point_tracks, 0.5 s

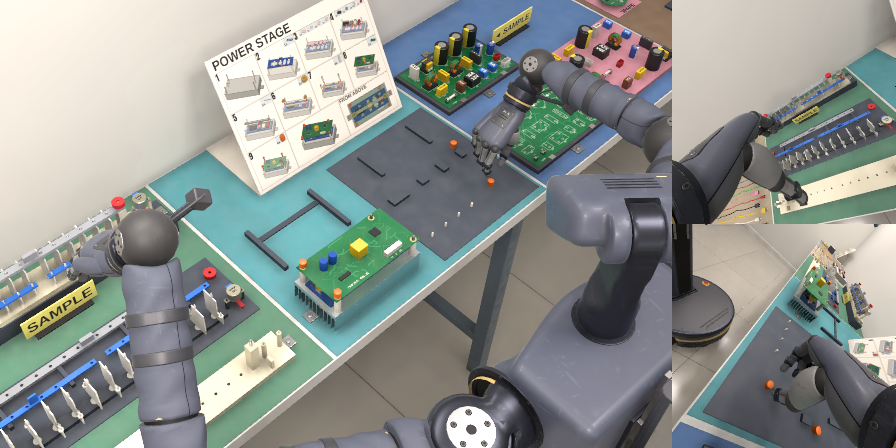R 329 -118 1804, -1 66 75, -73 51 -46, 13, tips 15 27 124, 15 67 125, 7 44 74, -10 40 66, -22 39 60. L -296 87 1223, -1 66 75, 77 48 -41, 96, tips 15 12 123, 21 -106 124, 4 -106 125, -13 -107 122, -28 -104 102. Base. Camera 1333, 1 -66 -75
0: (502.6, 122.4, 1.715)
1: (498.8, 162.1, 1.812)
2: (488.5, 169.6, 1.797)
3: (0.015, 0.027, 0.124)
4: (0.015, 0.067, 0.125)
5: (0.007, 0.044, 0.074)
6: (-0.010, 0.040, 0.066)
7: (-0.022, 0.039, 0.060)
10: (108.8, 229.2, 1.133)
11: (152.9, 306.7, 1.199)
12: (97.4, 264.3, 1.247)
13: (0.015, 0.012, 0.123)
14: (0.021, -0.106, 0.124)
15: (0.004, -0.106, 0.125)
16: (-0.013, -0.107, 0.122)
17: (-0.028, -0.104, 0.102)
base: (0.000, 0.000, 0.000)

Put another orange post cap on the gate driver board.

0: (501.7, 128.5, 1.728)
1: (498.1, 167.5, 1.825)
2: (488.0, 175.0, 1.810)
3: (0.014, 0.028, 0.124)
4: (0.015, 0.066, 0.125)
5: (0.007, 0.043, 0.074)
6: (-0.010, 0.041, 0.065)
7: (-0.021, 0.039, 0.060)
10: (108.8, 229.1, 1.133)
11: (152.9, 306.6, 1.199)
12: (97.4, 264.3, 1.247)
